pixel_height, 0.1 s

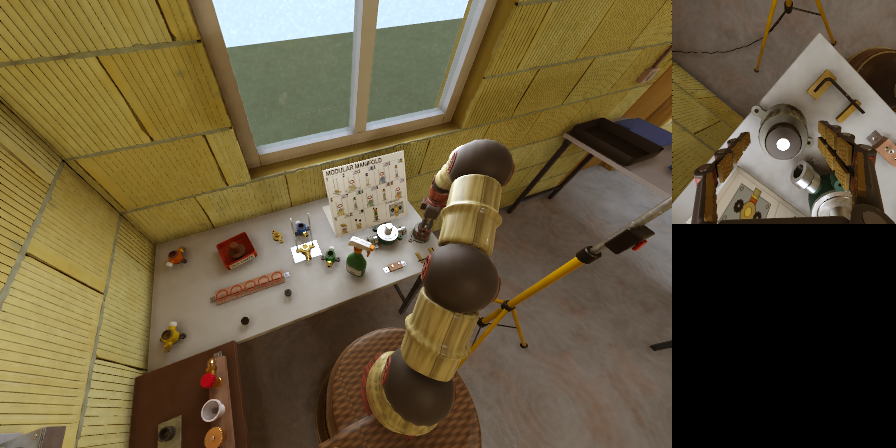R 389 890 663, 0 100 0, -41 0 -91, 104. Base. Camera 946, 0 79 61, 100 0 0

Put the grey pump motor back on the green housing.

R422229046500500500500 B500500500
